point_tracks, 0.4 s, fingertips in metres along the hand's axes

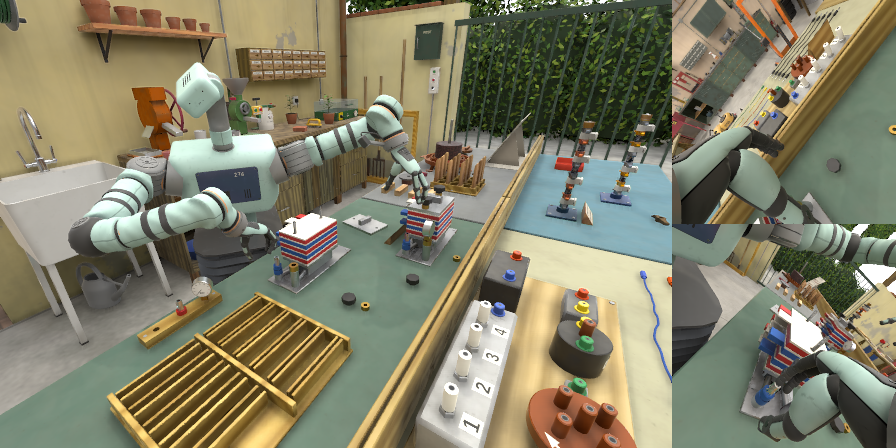R -204 76 836, 0 84 54, 80 -33 50, 38, tips 13 14 105, 20 65 106, 5 65 106. L 173 -79 810, -6 84 53, -75 -39 53, 81, tips 13 10 103, 18 -89 104, 3 -90 105. Base. Camera 537, -3 -90 -44
0: (252.0, 212.8, 0.771)
1: (248.2, 255.6, 0.822)
2: (268.3, 247.4, 0.851)
3 thumb: (0.013, 0.014, 0.105)
4 index: (0.020, 0.065, 0.106)
5 middle: (0.005, 0.065, 0.106)
10: (411.0, 147.2, 0.746)
11: (385.6, 186.0, 0.836)
12: (419.4, 199.3, 0.783)
13 thumb: (0.013, 0.010, 0.103)
14 index: (0.018, -0.089, 0.104)
15 middle: (0.003, -0.090, 0.105)
base: (0.000, 0.000, 0.000)

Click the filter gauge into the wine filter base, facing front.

0: (221.1, 219.0, 0.744)
1: (222.0, 266.8, 0.779)
2: (236.8, 254.4, 0.825)
4 index: (0.020, 0.064, 0.106)
10: (410.9, 147.1, 0.746)
11: (385.6, 185.9, 0.836)
12: (419.4, 199.2, 0.783)
